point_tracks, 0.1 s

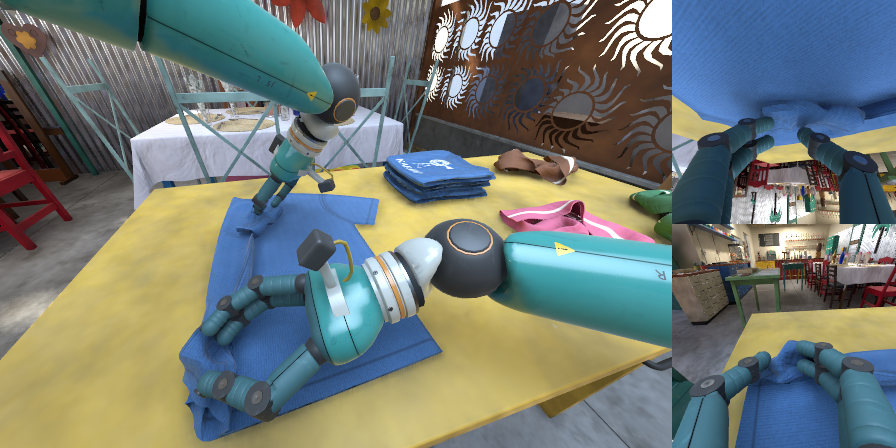R -103 115 201, -93 36 -3, -24 -56 79, 28, tips 0 -23 145, 12 21 146, -12 22 146. L -138 -43 444, -58 57 59, -29 53 -80, 25, tips 0 23 145, 12 -19 146, -12 -18 146. Base. Head 0 35. Camera 1056, 0 -82 -57
0: (344.8, 301.9, 0.205)
1: (215.6, 380.7, 0.182)
2: (224.5, 326.4, 0.220)
3: (0.000, -0.023, 0.145)
4: (0.012, 0.021, 0.146)
5: (-0.012, 0.022, 0.146)
10: (293.9, 156.3, 0.373)
11: (259.2, 206.7, 0.426)
12: (271.3, 196.5, 0.461)
13: (0.000, 0.023, 0.145)
14: (0.012, -0.019, 0.146)
15: (-0.012, -0.018, 0.146)
base: (0.000, 0.000, 0.000)
head: (0.000, 0.609)

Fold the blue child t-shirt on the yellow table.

0: (350.0, 298.7, 0.205)
1: (221.0, 387.2, 0.178)
2: (231.1, 317.7, 0.227)
3: (0.000, -0.030, 0.145)
4: (0.012, 0.028, 0.146)
5: (-0.012, 0.028, 0.146)
10: (297.5, 155.5, 0.373)
11: (260.0, 208.1, 0.419)
12: (276.3, 194.1, 0.468)
13: (0.000, 0.030, 0.145)
14: (0.012, -0.029, 0.147)
15: (-0.012, -0.028, 0.146)
